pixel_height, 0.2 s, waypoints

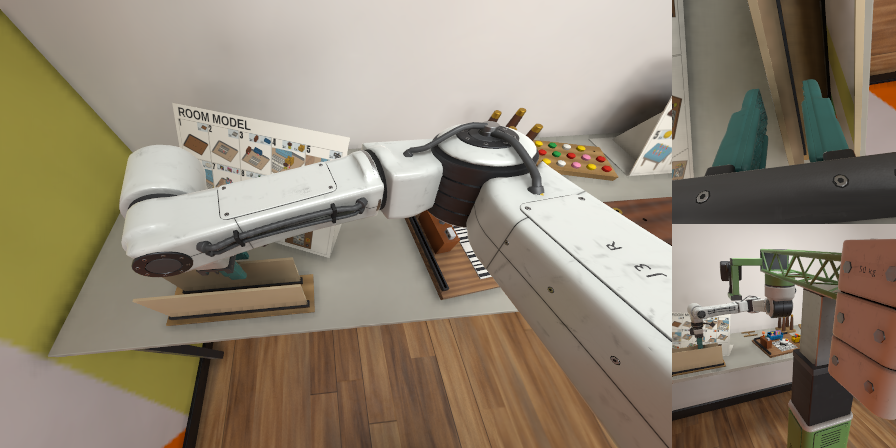R -190 424 177, 0 100 0, 9 0 -100, 30. Base. Head -3 57. Camera 561, 0 84 54, 100 0 0

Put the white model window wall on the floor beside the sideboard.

R239266127500501500500 B500500500
